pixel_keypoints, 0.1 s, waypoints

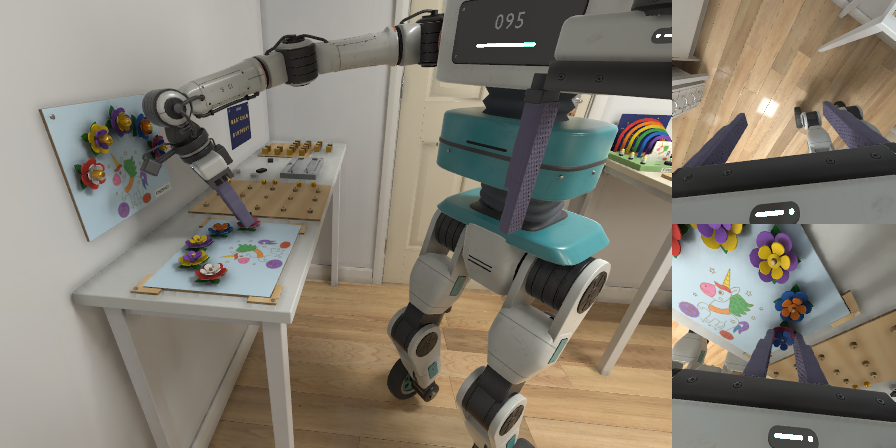R -204 -16 721, 33 70 63, -59 -38 72, 34. L 209 23 266, -2 89 45, -54 -39 75, 128. Base. Camera 352, 2 -89 -45

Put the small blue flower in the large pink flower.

R378422501411493504403482497 L822303499
